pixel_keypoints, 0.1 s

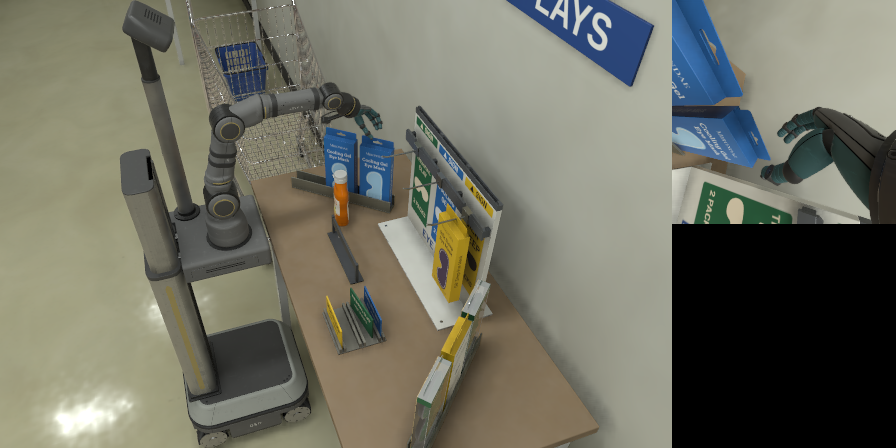R 122 -296 1820, 53 76 38, 45 -63 64, 45, tips 13 11 105, 20 69 106, 6 68 105. Base. Camera 1344, -3 -73 -68

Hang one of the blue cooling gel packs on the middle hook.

R517315513532370510540352514t500500500i500500500m500500500 B500500500
